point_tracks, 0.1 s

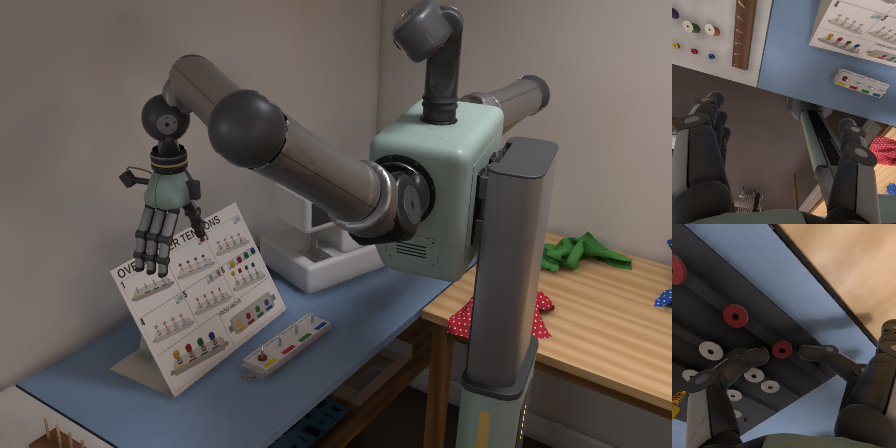R 381 53 2301, -2 90 43, 18 43 -89, 31, tips 0 -25 129, 23 102 129, 0 24 130, -23 103 129. L -277 40 1345, -2 90 43, 40 -39 83, 126, tips 0 76 145, 23 -74 147, 0 -74 147, -23 -74 147. Base. Camera 1047, 2 -90 -43
0: (467.0, 203.8, 2.250)
1: (460.3, 236.9, 2.324)
2: (466.0, 244.5, 2.279)
3: (0.000, -0.025, 0.129)
4: (0.023, 0.102, 0.129)
5: (0.000, 0.024, 0.130)
6: (-0.023, 0.103, 0.129)
10: (170.1, 182.1, 1.293)
11: (198.2, 229.4, 1.405)
12: (150.3, 264.1, 1.284)
13: (0.000, 0.076, 0.145)
14: (0.023, -0.074, 0.147)
15: (0.000, -0.074, 0.147)
16: (-0.023, -0.074, 0.147)
base: (0.000, 0.000, 0.000)

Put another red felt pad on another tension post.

0: (467.0, 203.8, 2.250)
1: (460.8, 237.6, 2.320)
2: (465.5, 243.8, 2.283)
3: (0.000, -0.021, 0.129)
5: (0.000, 0.019, 0.130)
10: (170.2, 182.0, 1.293)
11: (198.2, 229.3, 1.405)
12: (150.3, 264.1, 1.284)
